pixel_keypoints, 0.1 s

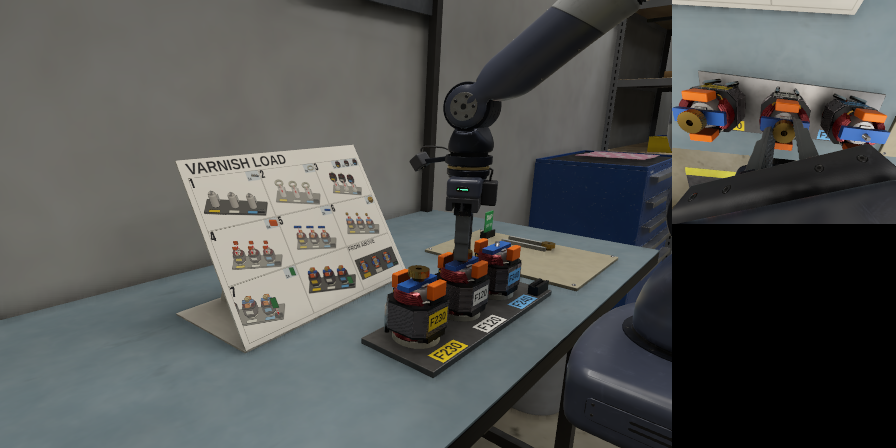R 204 41 729, 0 97 24, 37 -22 90, 29. Base. Camera 331, 0 -97 -25

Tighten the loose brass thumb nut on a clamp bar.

R630425500623544491627528510 B500500500
